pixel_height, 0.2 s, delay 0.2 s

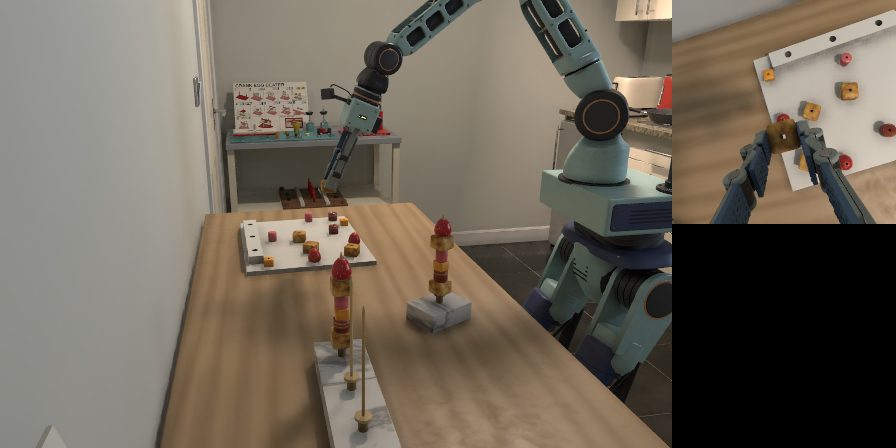R -13 297 1251, -40 92 -5, -13 0 99, 31. Base. Camera 504, 0 31 95, 100 1 0

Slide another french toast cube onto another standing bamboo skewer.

R331177206500500500496 B500519500
